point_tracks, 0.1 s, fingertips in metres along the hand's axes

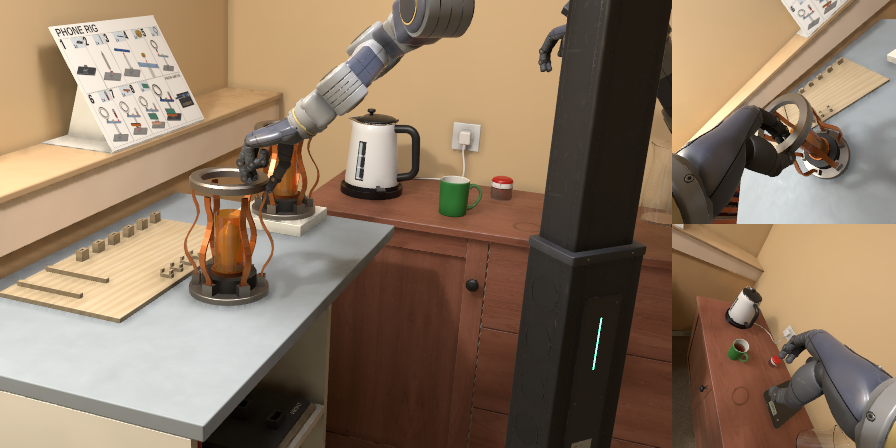R 509 -357 1924, -13 87 48, -42 -49 77, 46, tips 15 16 124, 23 77 125, 6 77 125, -10 41 66, -21 39 59. L -134 -74 1494, -21 92 33, 92 30 -24, 15, tips 16 -33 124, 23 -63 125, 7 -62 126, -10 -43 56, -22 -42 51. Base. Camera 637, 4 -95 -32
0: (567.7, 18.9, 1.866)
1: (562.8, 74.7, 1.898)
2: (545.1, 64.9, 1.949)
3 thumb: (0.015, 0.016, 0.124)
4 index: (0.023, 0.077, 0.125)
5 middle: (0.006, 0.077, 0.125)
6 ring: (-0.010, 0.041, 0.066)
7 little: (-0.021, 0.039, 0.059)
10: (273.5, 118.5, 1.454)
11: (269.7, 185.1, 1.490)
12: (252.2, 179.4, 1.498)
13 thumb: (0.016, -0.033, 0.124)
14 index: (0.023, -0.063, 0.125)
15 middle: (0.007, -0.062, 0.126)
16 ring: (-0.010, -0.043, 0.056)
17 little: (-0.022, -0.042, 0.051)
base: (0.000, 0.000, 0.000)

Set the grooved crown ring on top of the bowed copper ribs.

10: (274.2, 121.7, 1.461)
11: (266.8, 186.6, 1.499)
12: (256.5, 183.4, 1.503)
13 thumb: (0.020, -0.065, 0.110)
14 index: (0.022, -0.047, 0.119)
15 middle: (0.005, -0.043, 0.115)
16 ring: (-0.011, -0.042, 0.056)
